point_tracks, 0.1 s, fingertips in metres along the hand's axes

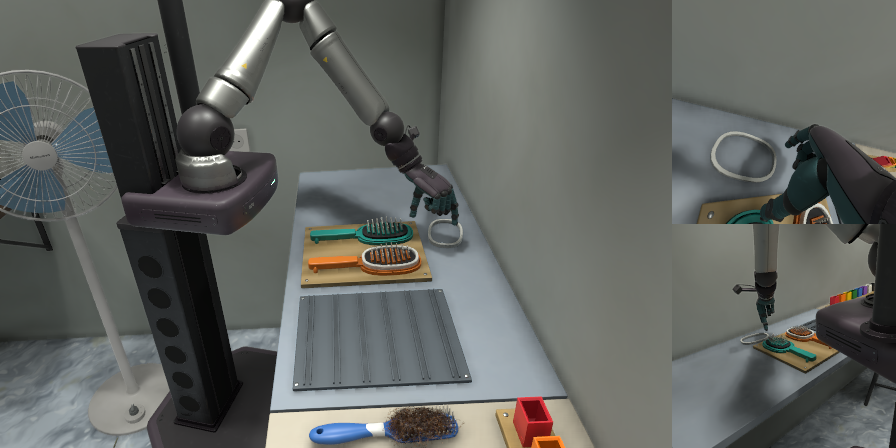R 232 -18 1183, 5 87 49, 89 19 -42, 60, tips 15 -4 125, 15 98 125, 6 44 74, -10 40 66, -21 39 59. Base. Camera 647, -6 -87 -49
0: (435.4, 168.6, 1.125)
1: (416.8, 212.3, 1.200)
2: (449.5, 218.5, 1.166)
3 thumb: (0.015, -0.004, 0.125)
4 index: (0.015, 0.098, 0.125)
5 middle: (0.006, 0.044, 0.074)
6 ring: (-0.010, 0.040, 0.066)
7 little: (-0.021, 0.039, 0.059)
base: (0.000, 0.000, 0.000)

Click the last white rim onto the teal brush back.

0: (443.2, 166.4, 1.142)
1: (423.9, 210.9, 1.213)
2: (457.7, 213.9, 1.191)
4 index: (0.015, 0.098, 0.126)
6 ring: (-0.010, 0.040, 0.065)
